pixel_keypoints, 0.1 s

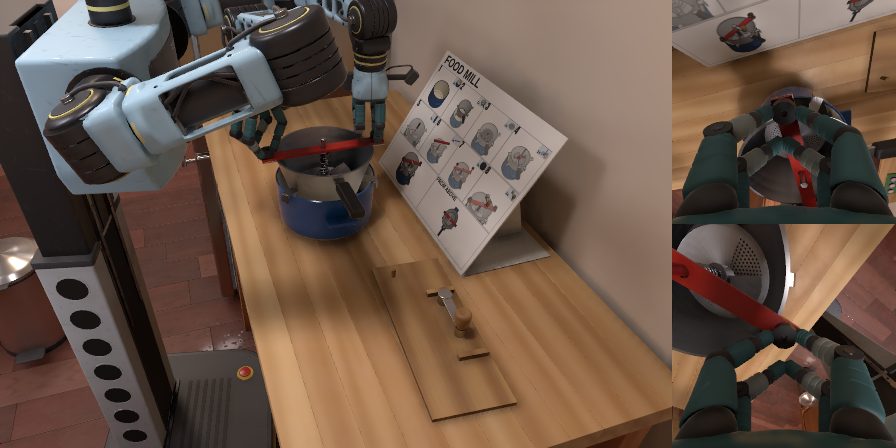R -144 -149 1002, 0 79 61, -63 48 -61, 19, tips 18 -17 130, 19 18 131, -19 6 127, -19 -4 126. L 62 -181 1044, 0 79 61, 5 61 -79, 19, tips 18 18 131, 19 -17 131, -19 -6 126, -19 4 126. Base. Camera 680, 0 -79 -61

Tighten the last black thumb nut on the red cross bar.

R424289504436377494424379514t500526486i500461475m500476484r500524482 L533271510528361516535354502t500473486i500539475m500525483r500476482 B500500500
